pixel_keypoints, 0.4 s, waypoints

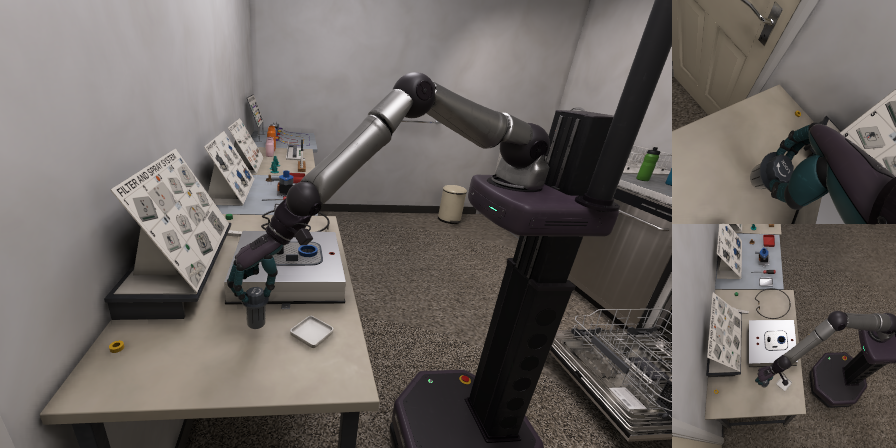R -180 154 784, -5 92 40, -94 9 -34, 33, tips 15 22 124, 24 69 125, 6 70 125, -10 40 59, -21 40 53. Base. Camera 589, 6 -92 -40

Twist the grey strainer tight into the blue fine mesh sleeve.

R417522492427593489410596496t502520495i499490498m500490497r500501498l500501498 B500500500
